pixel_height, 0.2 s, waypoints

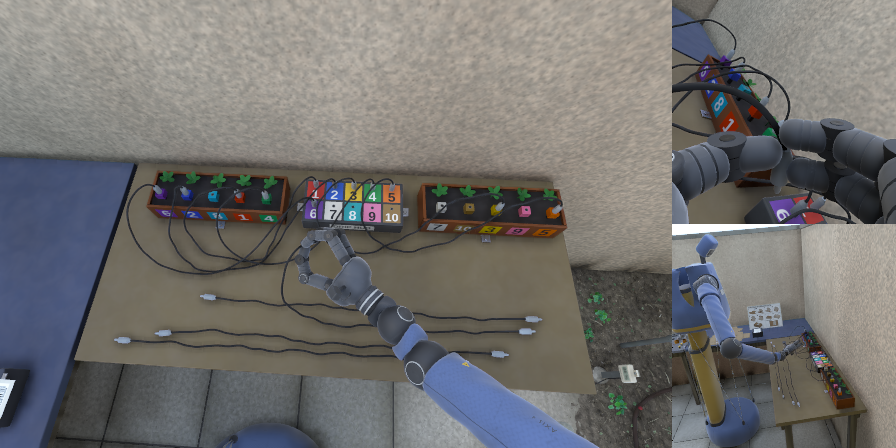R -78 757 292, -72 4 69, 54 -59 60, 0, tips 0 -13 158, 15 6 158, -15 13 160. Base. Camera 927, -1 91 41, 100 1 0

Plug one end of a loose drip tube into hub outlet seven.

R316227167485531522500t500514491i500493496m500486493 B500500500
